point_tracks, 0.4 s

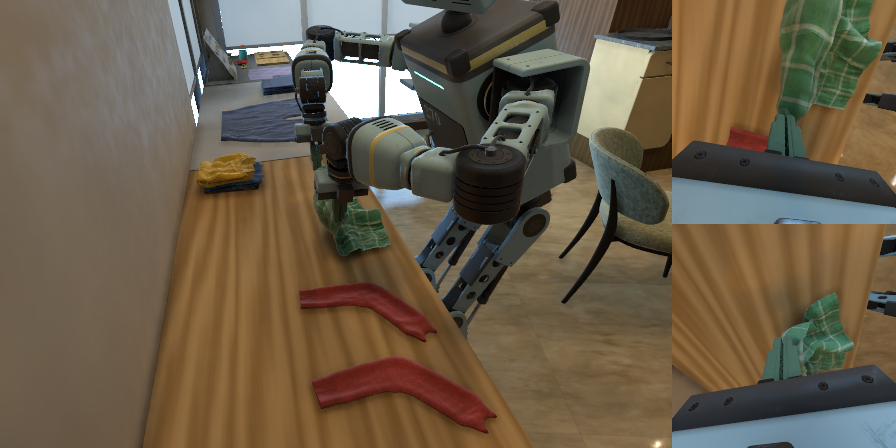R -54 -166 1189, 4 93 35, 98 -11 19, 2. L 6 -19 959, -6 72 69, 97 -11 20, 2. Base. Camera 1445, -4 -84 -55
0: (313.6, 122.4, 1.147)
1: (312.4, 165.4, 1.187)
2: (319.8, 164.7, 1.191)
10: (341.4, 173.2, 0.876)
11: (342.1, 214.3, 0.961)
12: (333.1, 215.3, 0.957)
base: (0.000, 0.000, 0.000)

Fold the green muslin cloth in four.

0: (298.8, 138.1, 1.160)
1: (294.3, 179.9, 1.198)
2: (302.0, 179.8, 1.203)
10: (321.4, 193.1, 0.890)
11: (320.0, 232.5, 0.973)
12: (310.5, 233.0, 0.968)
